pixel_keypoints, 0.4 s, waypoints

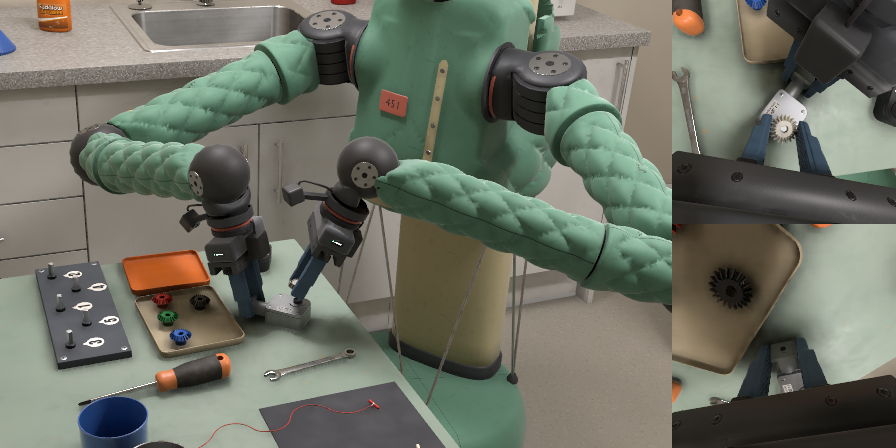R -128 120 1434, 19 92 34, 34 -39 86, 30. L -54 89 1410, -48 81 34, -9 -43 90, 30. Camera 747, 4 -90 -43

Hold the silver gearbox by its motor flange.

R397508500411624503421607496 L500502503462588500463609507
